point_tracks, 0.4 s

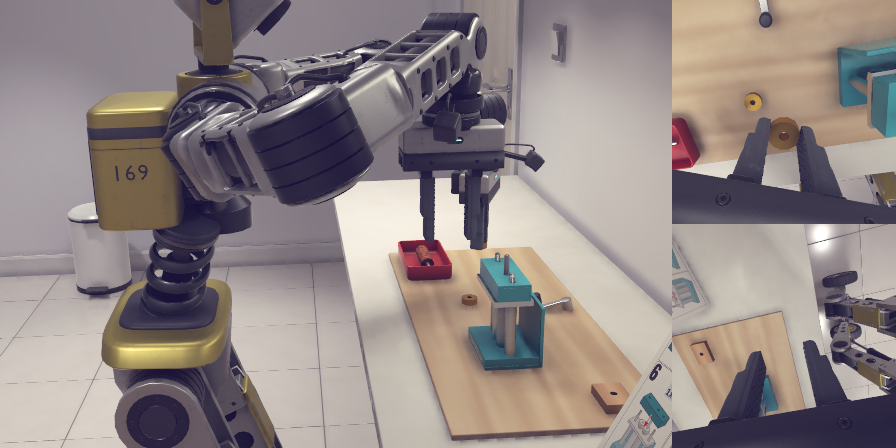R 129 5 967, 2 96 29, -100 4 -4, 36. L 236 24 1397, 3 96 30, -34 29 -90, 26. Base. Camera 581, -3 -96 -29
0: (449.9, 123.0, 0.932)
1: (472.7, 226.3, 0.968)
2: (424.0, 228.2, 0.966)
10: (479.8, 166.8, 1.362)
11: (475.3, 242.0, 1.377)
12: (480.6, 233.6, 1.418)
base: (0.000, 0.000, 0.000)

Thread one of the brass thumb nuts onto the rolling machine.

0: (449.9, 122.8, 0.932)
1: (472.7, 226.1, 0.968)
2: (423.9, 228.0, 0.966)
10: (492.6, 151.7, 1.282)
11: (494.2, 229.0, 1.309)
12: (485.9, 225.7, 1.326)
